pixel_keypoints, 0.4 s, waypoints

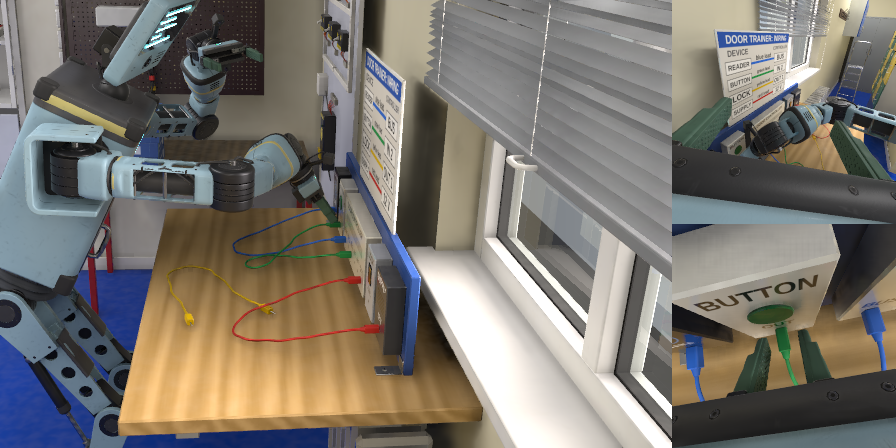R -13 -22 2019, 55 76 34, 12 33 -93, 32. L -249 -415 2021, 57 37 -74, -82 30 -48, 110. Base. Camera 764, 4 -94 -35

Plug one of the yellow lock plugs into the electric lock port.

R449423470477477465475488464 L381243500 B500500500
